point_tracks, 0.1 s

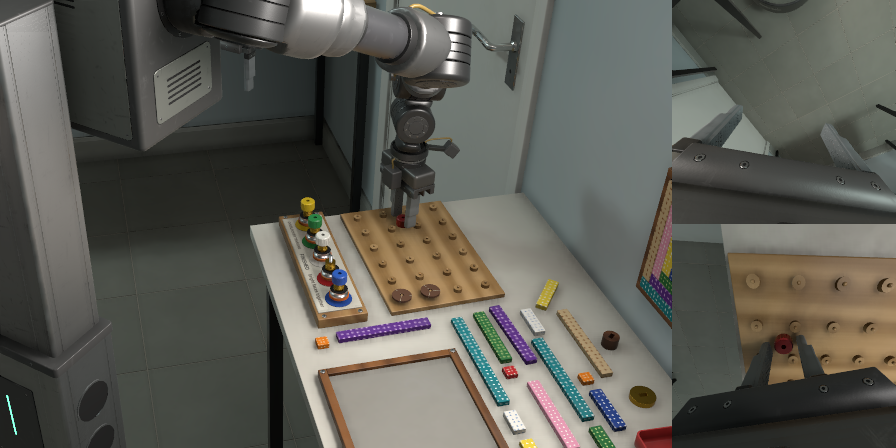R 128 -17 1757, -4 82 56, 52 50 -70, 35. L -231 -302 1904, -4 82 57, -88 -30 37, 110. Camera 1010, 3 -82 -57
0: (407.4, 159.7, 1.690)
1: (394.3, 207.1, 1.776)
2: (410.7, 221.3, 1.738)
10: (221.1, 21.2, 1.836)
11: (197.1, 69.0, 1.928)
12: (249.7, 83.9, 1.880)

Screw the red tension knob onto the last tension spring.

0: (407.1, 162.6, 1.693)
1: (394.1, 209.7, 1.780)
2: (410.4, 224.0, 1.742)
10: (221.0, 21.3, 1.836)
11: (197.1, 69.0, 1.928)
12: (249.7, 83.9, 1.880)
